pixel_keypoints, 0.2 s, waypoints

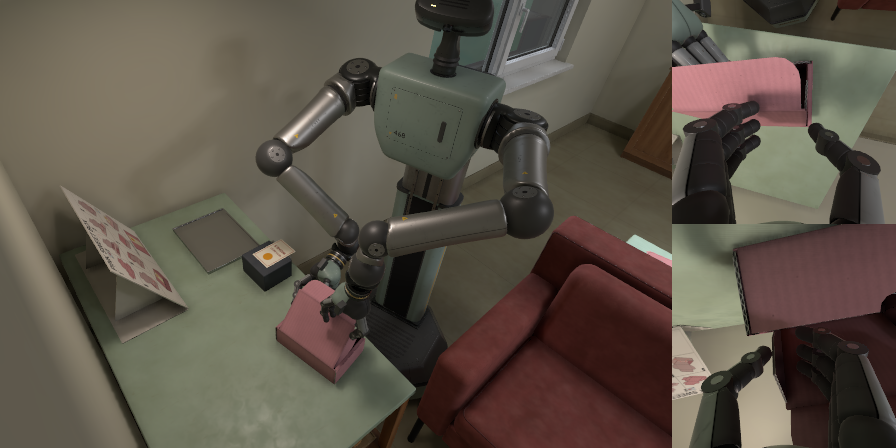R -93 225 1184, -58 74 -34, 78 38 -50, 28, tips 0 -24 145, 23 22 147, 0 22 147, -23 22 146. L 18 246 1052, -20 66 72, 66 63 -40, 56, tips 0 38 145, 23 -36 146, 0 -36 147, -23 -35 147. Base. Camera 1824, 7 -75 -65

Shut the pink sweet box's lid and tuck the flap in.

R494565502462607505476622501t500500500i500500500m500499500r500500500 L517607501517665499495629502i500500501m500500500r500500500 B500500500
